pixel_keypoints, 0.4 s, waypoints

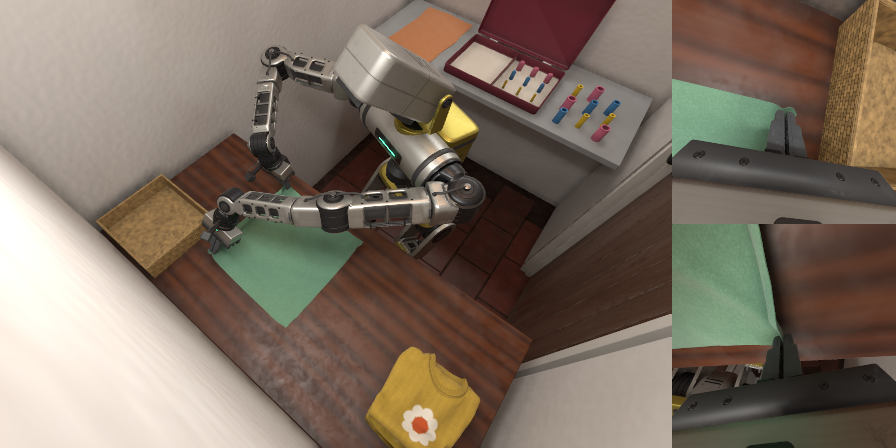R -169 -133 1190, 22 47 86, -76 -47 45, 2. L -366 75 1056, -44 65 62, -73 -66 17, 2. Base. Camera 1811, 3 -51 -86

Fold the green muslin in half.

R436408505450441506447439503 L388498507376534505379538506 B500500500
